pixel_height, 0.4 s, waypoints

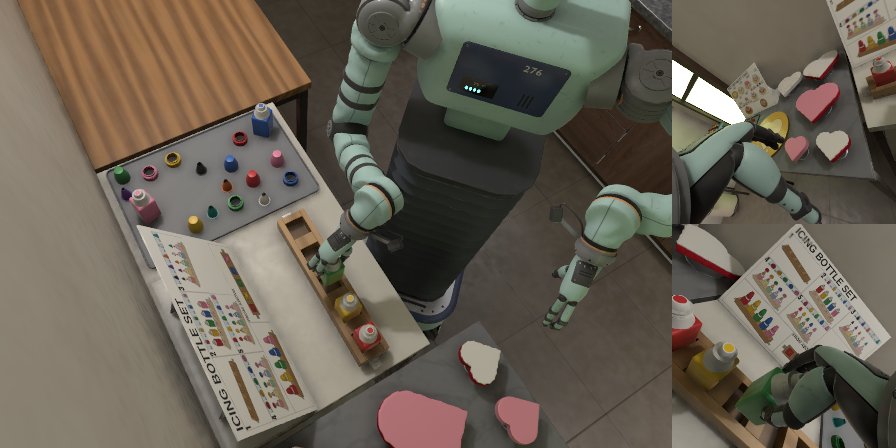R 57 1013 400, 0 100 0, -87 0 -50, 39, tips 12 14 104, 17 64 105, 3 65 105. L 460 892 297, 0 100 0, 31 0 95, 81, tips 13 10 103, 18 -89 104, 3 -90 105. Base. Camera 1137, 6 90 44, 100 -7 0

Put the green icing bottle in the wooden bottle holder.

R333268111499500499486t501521495i500486497m500492498 L552297245500500500500 B500500500
